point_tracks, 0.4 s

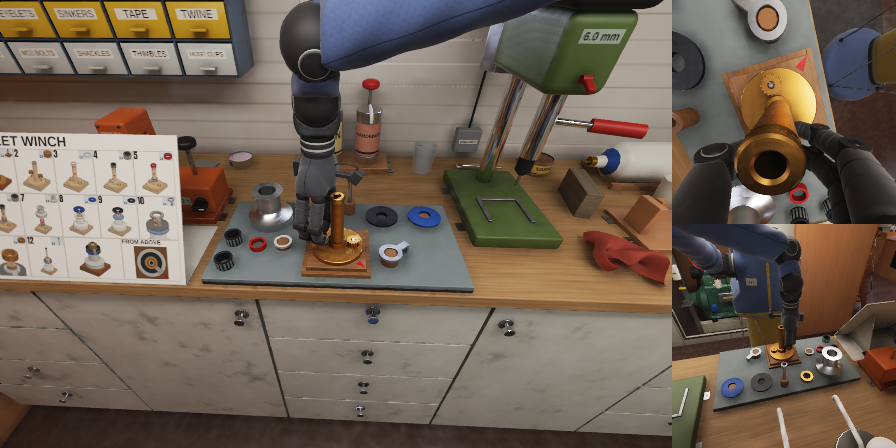R -33 12 640, -1 78 62, -38 57 -73, 14, tips 0 -19 176, 15 19 178, -15 17 178. Camera 499, 0 -77 -63
0: (317.8, 179.1, 0.566)
1: (322.6, 223.9, 0.653)
2: (315.9, 233.2, 0.628)
3: (0.000, -0.019, 0.176)
4: (0.015, 0.019, 0.178)
5: (-0.015, 0.017, 0.178)

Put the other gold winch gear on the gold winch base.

0: (318.1, 181.6, 0.569)
1: (321.5, 227.7, 0.651)
2: (317.5, 233.2, 0.637)
3: (0.000, -0.004, 0.170)
4: (0.015, 0.008, 0.174)
5: (-0.015, 0.006, 0.174)
